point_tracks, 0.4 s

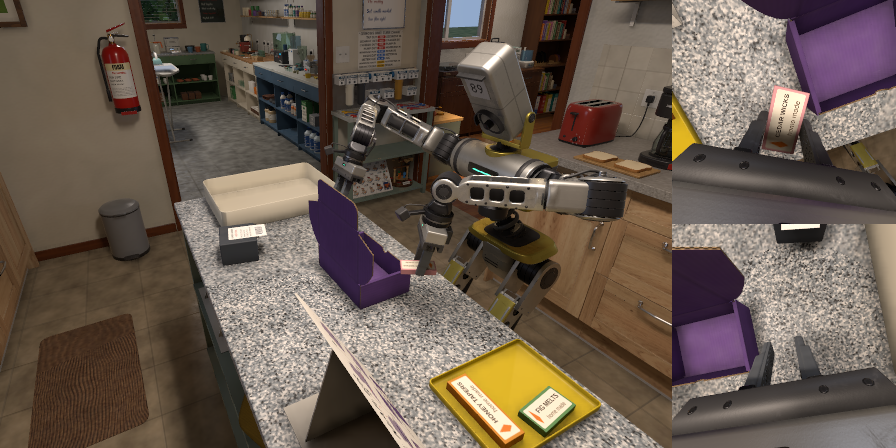R 6 -80 1280, -36 90 25, -47 -41 78, 30. L 205 99 1000, -19 86 47, 8 -46 88, 44. Base. Camera 1529, -1 -88 -47
0: (350.9, 161.5, 1.249)
1: (340.6, 200.3, 1.260)
2: (333.0, 194.6, 1.299)
10: (433.8, 221.1, 0.943)
11: (417.5, 256.5, 1.028)
12: (420.0, 270.8, 0.972)
base: (0.000, 0.000, 0.000)

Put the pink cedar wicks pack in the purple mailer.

0: (350.9, 161.5, 1.249)
1: (340.7, 200.3, 1.260)
2: (333.1, 194.6, 1.299)
10: (396.8, 203.6, 1.021)
11: (381.7, 239.7, 1.097)
12: (388.5, 250.8, 1.046)
